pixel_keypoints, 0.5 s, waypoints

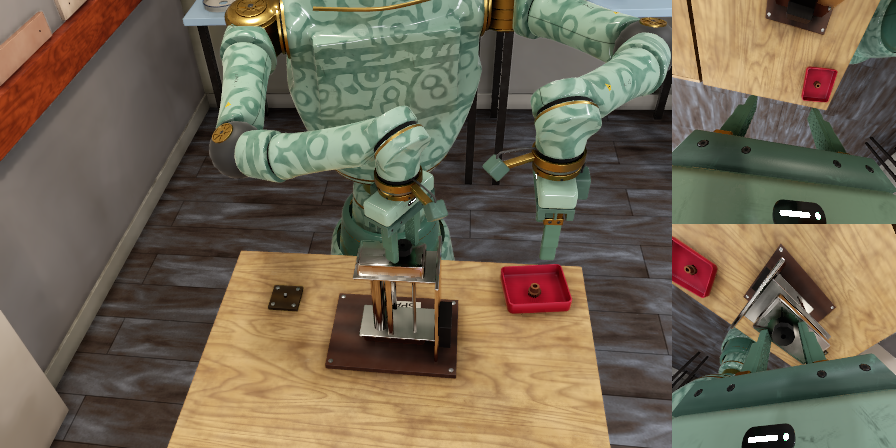R 105 34 1027, 11 73 68, -68 55 -48, 39. L 310 13 956, 10 74 67, 16 -67 72, 72. Camera 955, -10 -74 -67

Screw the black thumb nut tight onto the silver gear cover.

R562445500575523492555539508 L717415500
